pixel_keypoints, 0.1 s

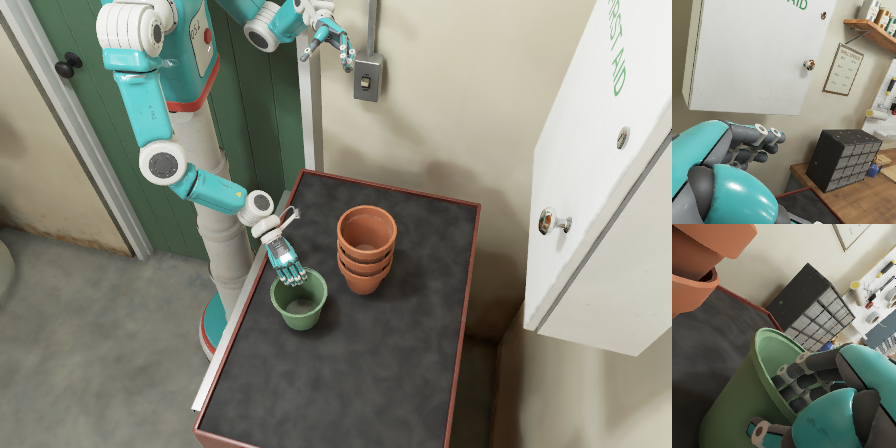R -74 104 1083, 37 74 56, 37 43 -82, 19, tips 10 16 82, 14 45 83, 3 45 83, -8 45 81, -18 47 72. L -20 -281 907, -33 89 -31, -91 -22 34, 63, tips 10 8 81, 14 -69 82, 3 -70 83, -8 -70 80, -19 -69 68. Camera 1015, 0 -60 -80

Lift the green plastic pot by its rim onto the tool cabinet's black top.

R437506495457558509468586481t500478500i500522500m500520501r500522500l499520496 L510175500466250500510258500
